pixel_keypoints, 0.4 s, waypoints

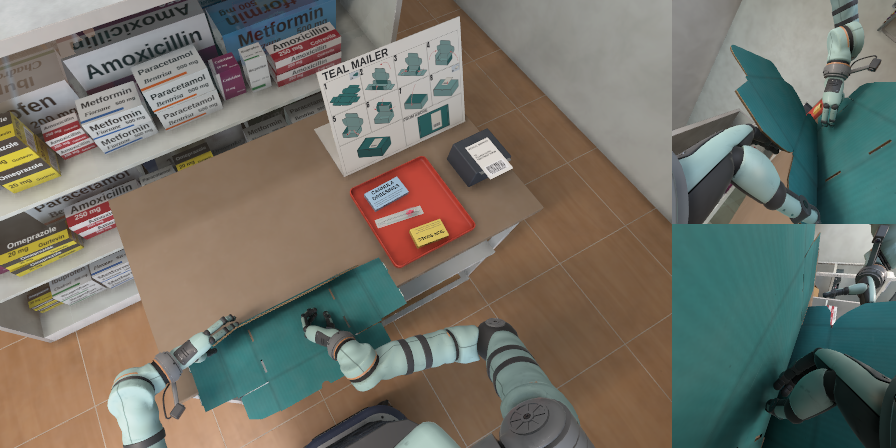R -39 219 983, 2 -43 90, -100 -4 0, 13, tips 13 26 105, 17 51 105, 4 52 105. L -251 252 905, 39 -1 92, -58 77 26, 77, tips 13 6 104, 17 -81 106, 3 -87 105. Base. Camera 1719, 0 -42 -91

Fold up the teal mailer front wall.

R480686511492635510475634511t500500500i507516502m500499500 L336654522372647509382632524t501460499i500527498m500515500
